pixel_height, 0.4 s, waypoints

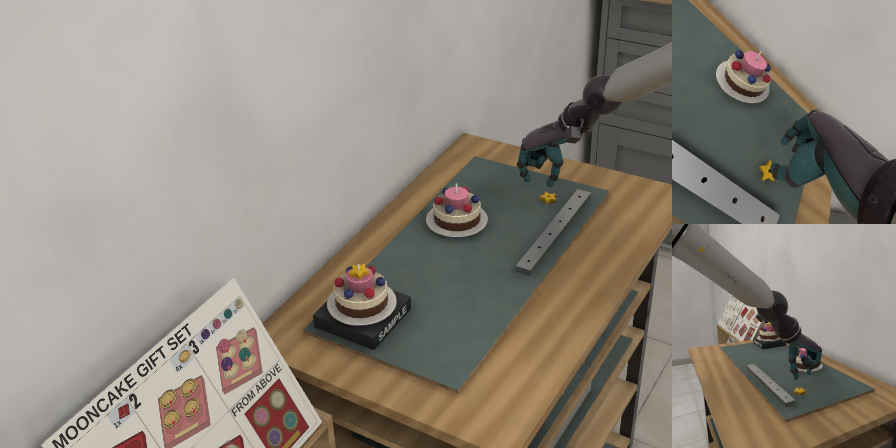R 332 1125 1731, 0 100 1, -89 0 45, 19, tips 15 23 125, 15 71 126, 6 43 74, -10 40 66, -22 39 60. Camera 1191, -5 57 82, 100 8 0

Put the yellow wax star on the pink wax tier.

R549186038500498500501t500500500i500500500m500500500r500500500l500500500
